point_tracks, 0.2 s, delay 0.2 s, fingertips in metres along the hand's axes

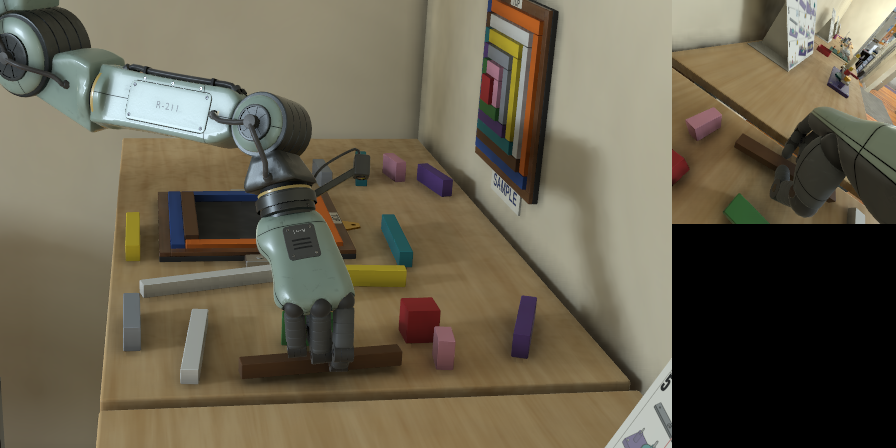R -8 148 1192, 6 90 44, 25 41 -88, 5, tips 23 37 129, 25 71 131, 8 52 83, -13 49 74. Base. Camera 542, 5 -94 -33
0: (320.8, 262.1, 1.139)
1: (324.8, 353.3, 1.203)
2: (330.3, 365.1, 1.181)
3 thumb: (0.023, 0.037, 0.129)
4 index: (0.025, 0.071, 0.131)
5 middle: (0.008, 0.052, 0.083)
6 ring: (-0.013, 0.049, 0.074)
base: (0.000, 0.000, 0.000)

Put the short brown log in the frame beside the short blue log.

0: (313.7, 210.4, 1.176)
1: (319.0, 302.6, 1.237)
2: (323.1, 311.1, 1.220)
3 thumb: (0.023, 0.044, 0.126)
4 index: (0.025, 0.064, 0.128)
5 middle: (0.008, 0.052, 0.077)
6 ring: (-0.013, 0.050, 0.069)
